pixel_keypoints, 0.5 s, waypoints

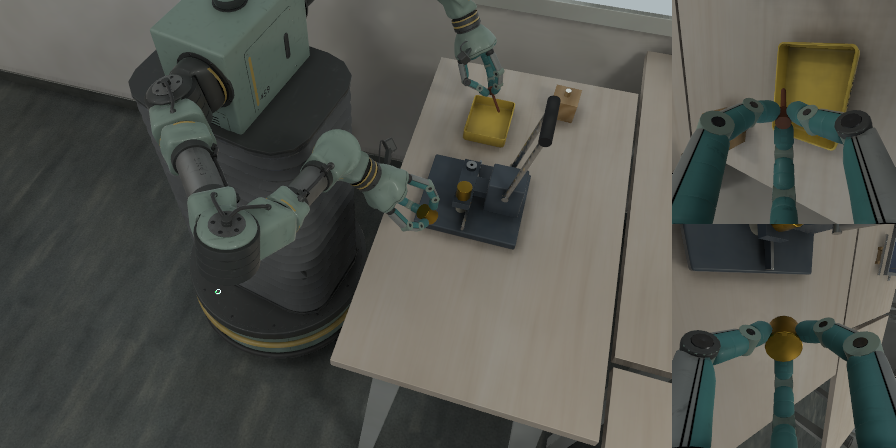R 170 -24 1249, 72 40 57, 50 27 -82, 24, tips 0 -20 146, 17 10 146, -18 10 146. L 355 -312 1482, 42 80 42, -90 41 12, 9, tips 0 12 146, 11 -6 146, -11 -6 146. Base. Camera 1163, -5 -57 -82

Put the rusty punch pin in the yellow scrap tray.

R544441500581478495591483505t500522488i472484480m528484481 L635226503648301502656295502t500492496i488507492m511507493 B500500500
